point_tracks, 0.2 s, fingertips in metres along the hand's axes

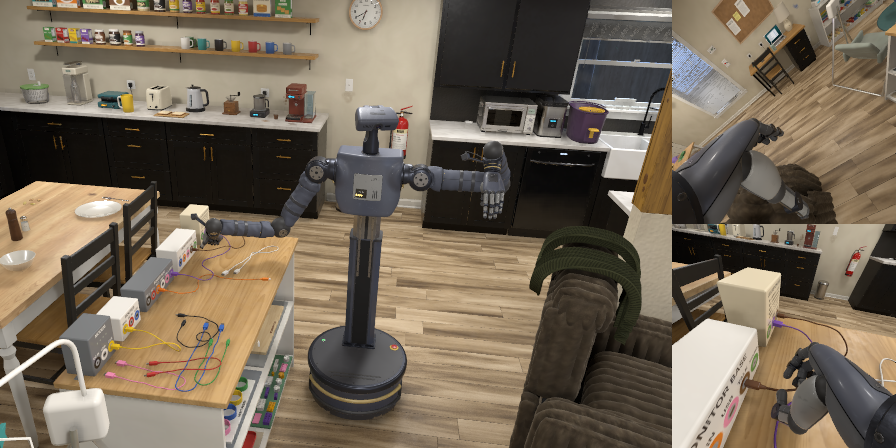R -623 104 2436, -51 73 46, 23 -40 89, 8, tips 18 30 107, 18 63 108, 6 43 74, -10 40 66, -22 40 59. L 552 -55 1910, -4 91 42, 12 -41 90, 96, tips 15 12 123, 21 -106 124, 4 -106 125, -13 -107 122, -28 -104 102. Base. Camera 1198, 4 -91 -42
0: (213.4, 226.5, 2.381)
1: (201.9, 246.3, 2.424)
2: (204.7, 243.7, 2.449)
3 thumb: (0.018, 0.030, 0.107)
4 index: (0.018, 0.063, 0.108)
5 middle: (0.006, 0.043, 0.074)
6 ring: (-0.010, 0.040, 0.066)
7 little: (-0.022, 0.040, 0.059)
10: (489.0, 177.5, 1.860)
11: (481.7, 202.2, 1.962)
12: (486.1, 214.2, 1.857)
13 thumb: (0.015, 0.012, 0.123)
14 index: (0.021, -0.106, 0.124)
15 middle: (0.004, -0.106, 0.125)
16 ring: (-0.013, -0.107, 0.122)
17 little: (-0.028, -0.104, 0.102)
base: (0.000, 0.000, 0.000)

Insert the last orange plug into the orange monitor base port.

0: (217.8, 224.1, 2.374)
1: (206.7, 245.4, 2.409)
2: (208.5, 242.7, 2.434)
3 thumb: (0.018, 0.030, 0.106)
4 index: (0.018, 0.064, 0.108)
5 middle: (0.006, 0.044, 0.075)
6 ring: (-0.010, 0.040, 0.065)
7 little: (-0.022, 0.039, 0.060)
10: (489.2, 177.5, 1.860)
11: (481.8, 202.3, 1.962)
12: (486.2, 214.2, 1.857)
